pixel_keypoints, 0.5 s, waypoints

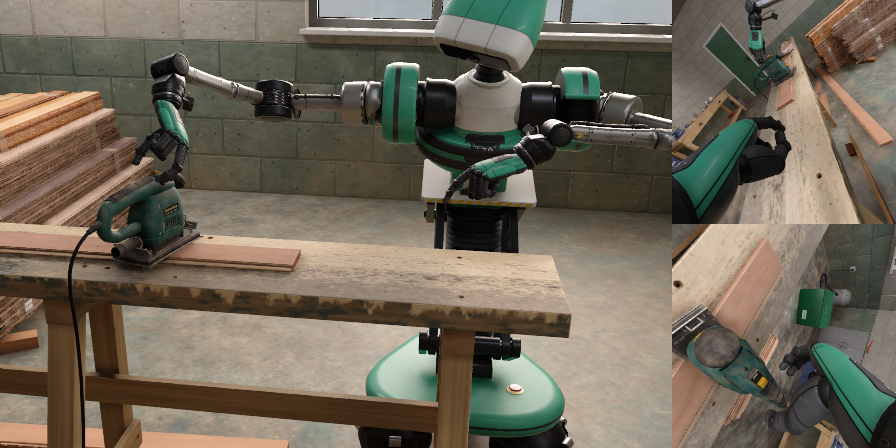R -379 -113 1494, -59 80 -11, 77 51 -37, 58, tips 15 10 124, 24 84 125, 6 83 125, -10 40 66, -21 39 60. L 294 -33 1539, -26 92 31, 96 22 15, 0, tips 33 -78 94, 29 -110 121, 5 -40 64, -10 -38 59, -22 -37 55. Camera 613, 1 -94 -35

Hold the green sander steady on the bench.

R344358493297416494324443494t500500500i500500500m500500500r500500500l501500500 L656395500642476500633473500t500500500i500500500m500500500r500501501l500500500
